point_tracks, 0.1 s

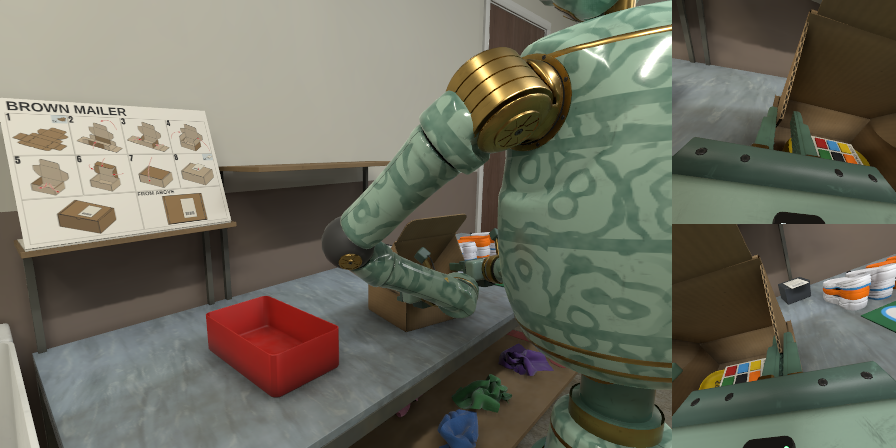R 327 116 1073, -44 5 90, 89 -8 44, 2. L 151 146 990, -48 0 88, 87 -12 47, 20. Base. Camera 422, -2 -99 -17
0: (489.3, 267.7, 0.965)
1: (451.4, 266.0, 1.068)
2: (457.5, 264.9, 1.078)
10: (427.5, 287.9, 0.884)
11: (401.2, 279.5, 0.999)
12: (388.5, 282.5, 0.980)
base: (0.000, 0.000, 0.000)

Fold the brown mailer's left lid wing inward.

0: (489.2, 268.1, 0.965)
1: (451.7, 266.0, 1.068)
2: (457.2, 265.0, 1.077)
10: (427.8, 287.7, 0.882)
11: (401.6, 279.3, 0.998)
12: (388.8, 282.3, 0.979)
